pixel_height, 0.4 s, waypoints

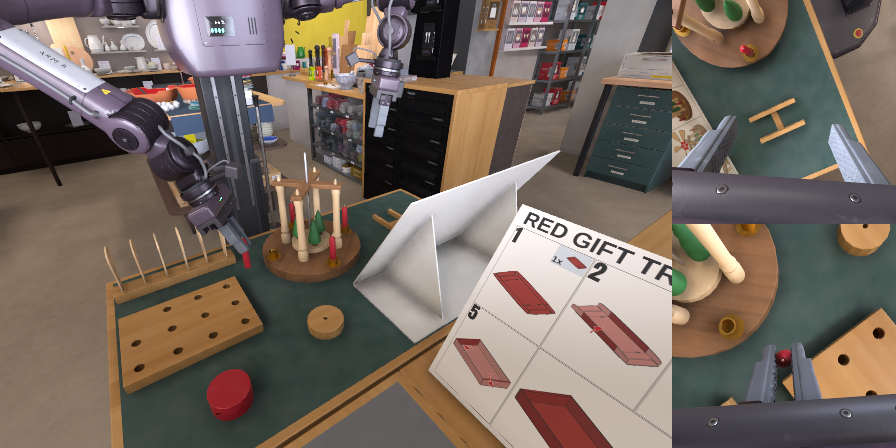R -206 372 567, 44 90 0, 1 0 -100, 12. L 95 201 832, -17 99 -1, -5 0 100, 84. Base. Camera 483, -1 50 87, 100 3 0

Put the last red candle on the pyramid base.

R266223120500496500488 L375126282 B500500500
